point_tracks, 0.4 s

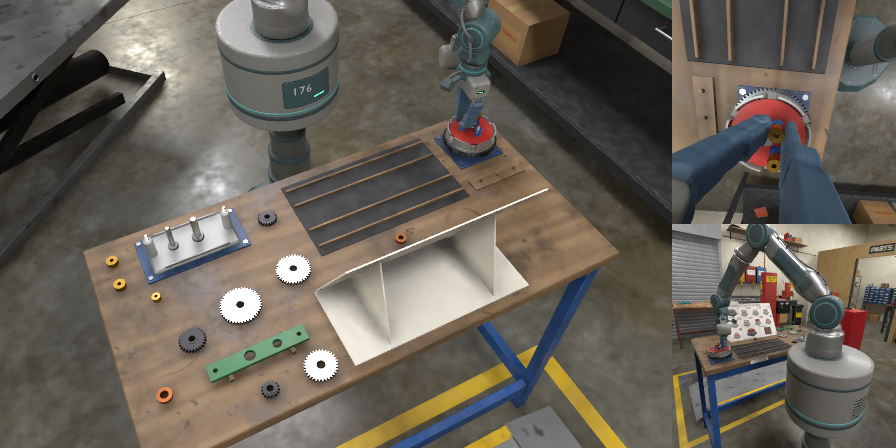R 318 -267 1519, 1 64 77, -26 -74 62, 18. Base. Camera 1084, -1 -64 -77
0: (469.2, 77.5, 1.427)
1: (464.6, 121.6, 1.507)
2: (458.7, 112.2, 1.531)
base: (0.000, 0.000, 0.000)

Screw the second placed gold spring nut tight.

0: (472.8, 77.8, 1.425)
1: (463.2, 119.3, 1.512)
2: (467.4, 115.2, 1.522)
